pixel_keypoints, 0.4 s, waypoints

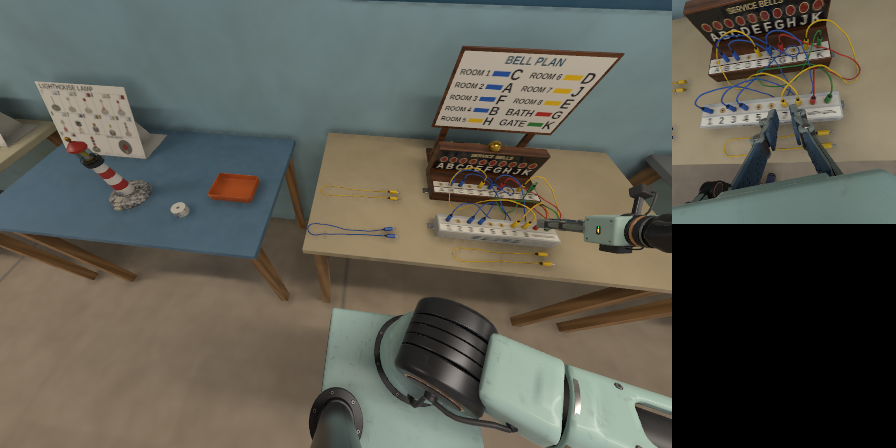R 606 -1 632, -2 -8 100, 100 -4 2, 22. Base. Camera 687, 0 -55 -84

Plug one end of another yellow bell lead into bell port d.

R714432577667461550678455562 B500500500
